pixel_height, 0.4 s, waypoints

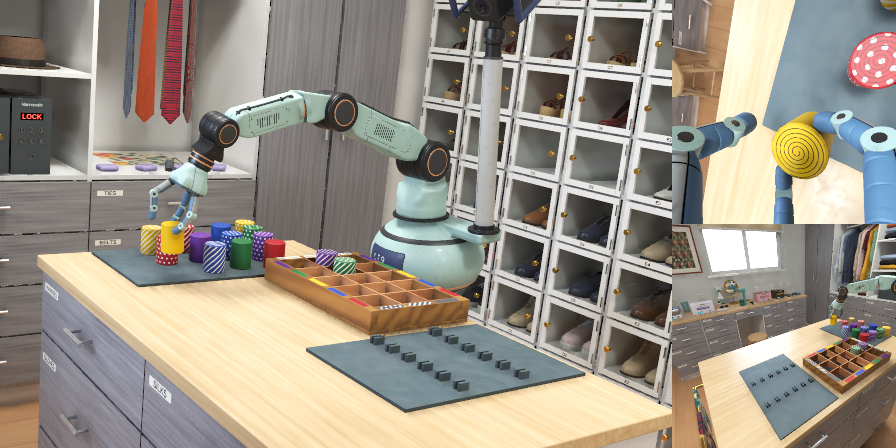R -357 462 2066, -41 90 -15, 85 44 31, 60, tips 0 -37 146, 33 20 147, -34 19 147. Base. Camera 601, 2 20 98, 100 -10 0

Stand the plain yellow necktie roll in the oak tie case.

R198210171500500500485t500501500i496499499m504500499 B500500500
